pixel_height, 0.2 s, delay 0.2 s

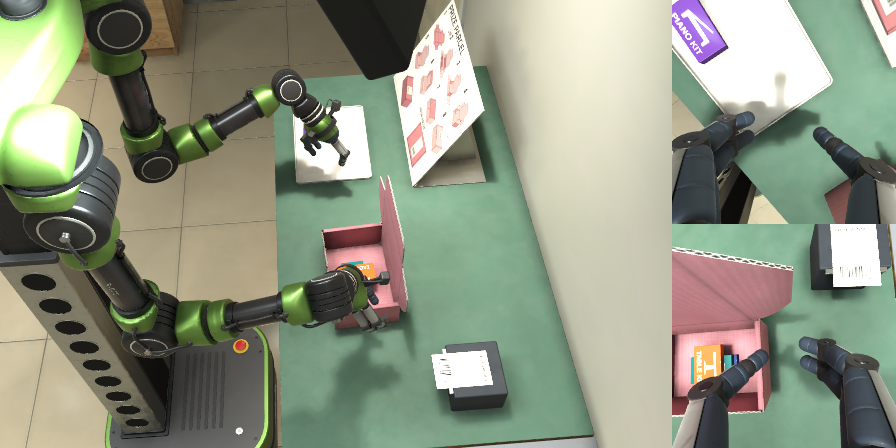R 41 1297 729, 44 90 6, 14 0 -99, 33, tips 0 -26 146, 12 25 146, -12 25 147. L -62 1327 1195, 11 98 14, 81 -1 -58, 64, tips 0 41 145, 12 -40 147, -12 -40 147. Base. Camera 1434, -3 80 59, 100 3 0

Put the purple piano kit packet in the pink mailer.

R374309137500500500501t500499499i500500501m500500500 L315122081499449502501t500500500i500499500m500500500 B500500500
